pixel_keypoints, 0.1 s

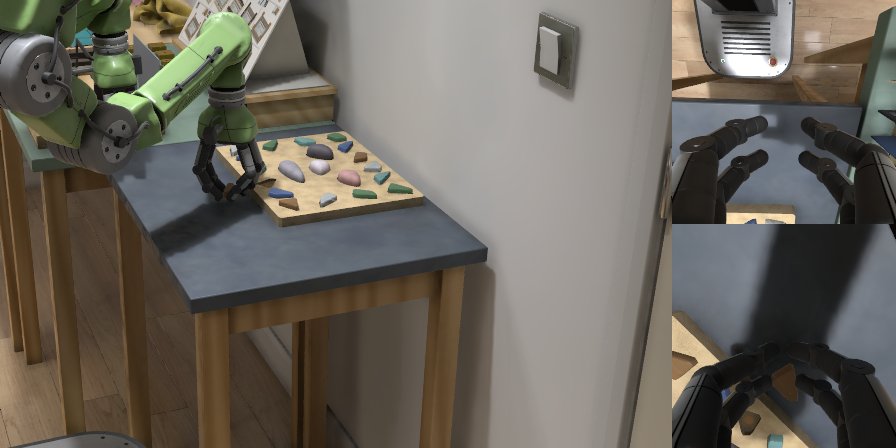R -178 -55 1846, -3 91 41, -97 -12 20, 5, tips 18 -11 144, 18 11 144, -18 18 146, -18 -19 147. L -378 -157 1947, 0 90 43, -40 -39 83, 30, tips 18 23 147, 18 -23 146, -18 -23 147, -18 23 146. Base. Camera 757, 2 -91 -42

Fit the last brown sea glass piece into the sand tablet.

R404325500412432495397431492t500500500i500500500m500491497r500509497 L277265500280358499287370501t500500499i500500500m500501500r500500500 B500500500
